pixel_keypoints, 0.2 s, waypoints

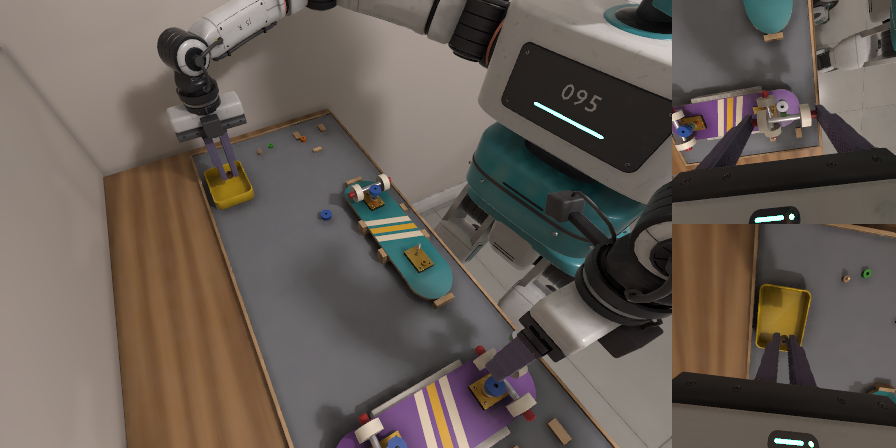R -239 -117 735, 2 61 79, 89 -36 26, 14. L 254 162 430, 3 61 79, 90 -36 25, 104. Base. Camera 588, -2 -61 -79

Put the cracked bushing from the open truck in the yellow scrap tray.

R376361515389429515397425510 L745629499717663488668707511 B499500500
